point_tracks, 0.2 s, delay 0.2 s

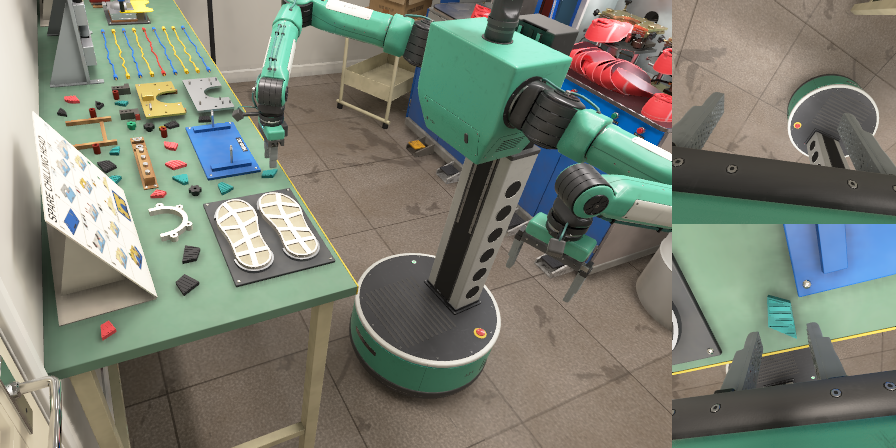R -192 -191 1440, -10 77 63, -36 -62 70, 43. L 395 104 953, -9 77 63, -72 -49 49, 110. Base. Camera 1700, 9 -77 -63
0: (270.2, 121.0, 1.364)
1: (272.5, 163.6, 1.418)
2: (266.8, 152.2, 1.462)
10: (562.2, 229.6, 0.877)
11: (508.5, 259.1, 0.985)
12: (570.6, 295.3, 0.922)
base: (0.000, 0.000, 0.000)

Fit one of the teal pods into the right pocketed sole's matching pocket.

0: (271.1, 131.4, 1.384)
1: (273.5, 173.1, 1.438)
2: (267.6, 161.5, 1.482)
10: (562.3, 229.7, 0.877)
11: (508.5, 259.1, 0.985)
12: (570.6, 295.4, 0.922)
